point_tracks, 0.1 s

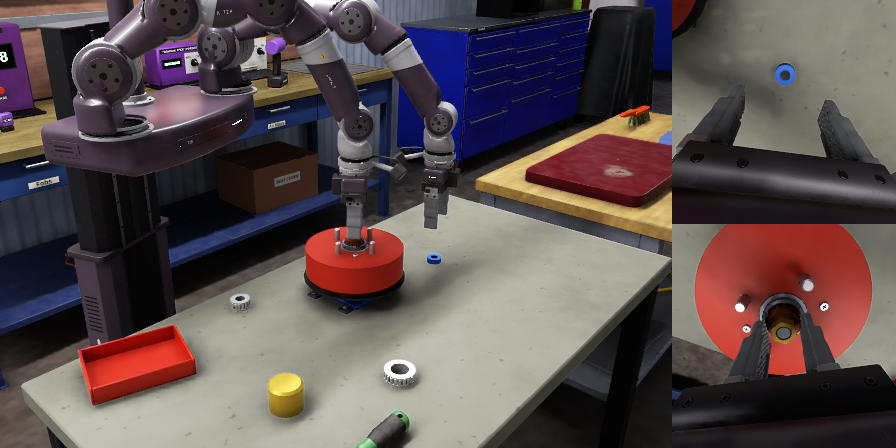R 39 9 1300, 0 92 39, -10 39 -92, 35. L 227 -18 1432, 1 92 39, 39 -37 84, 80. Base. Camera 668, -1 -92 -40
0: (354.5, 172.1, 1.253)
1: (354.7, 222.3, 1.325)
2: (352.9, 233.0, 1.274)
10: (437.8, 164.4, 1.385)
11: (440.6, 207.4, 1.474)
12: (429.2, 223.0, 1.390)
base: (0.000, 0.000, 0.000)

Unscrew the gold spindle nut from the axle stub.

0: (354.7, 172.2, 1.252)
1: (359.5, 222.9, 1.322)
2: (348.1, 232.5, 1.277)
